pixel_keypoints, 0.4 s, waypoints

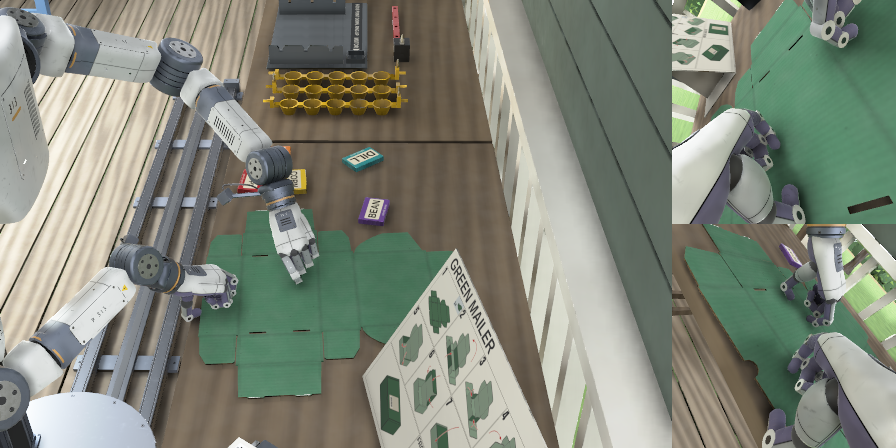R -234 162 1697, 16 75 64, 83 -45 33, 29, tips 16 17 107, 16 77 107, 6 44 75, -10 40 66, -22 39 60. L -80 97 1784, 23 76 60, -21 -57 80, 28, tips 16 -17 107, 16 -76 107, 6 -43 74, -10 -40 66, -21 -39 59. Base. Camera 1135, -1 -81 -59

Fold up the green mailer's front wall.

R350557499371630499389609495t500500499i499500500m500500500r500500500l501500499 L445512505458567507462592504t501502500i499492504m500500500r500500500l500500500 B500500500
